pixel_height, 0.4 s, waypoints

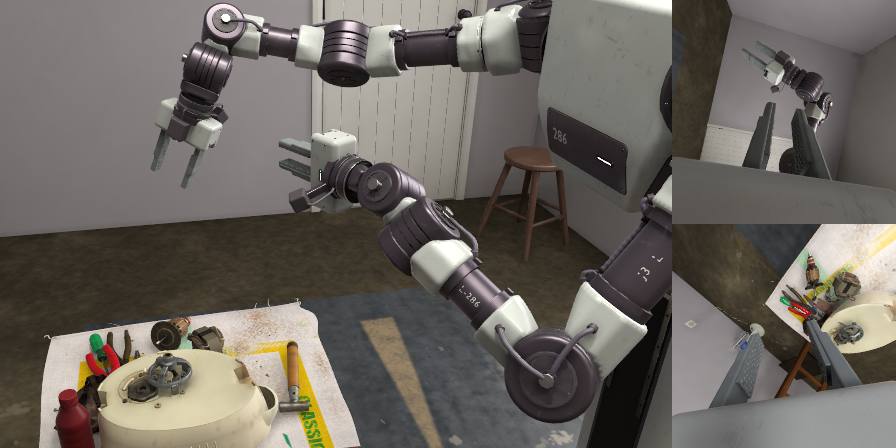R -307 446 1130, -38 92 3, 87 37 -31, 58. L -76 327 939, -70 0 72, 0 -100 0, 22. Camera 828, 1 43 90, 100 -2 0

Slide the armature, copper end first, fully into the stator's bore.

R175224278 L283211398500500500500
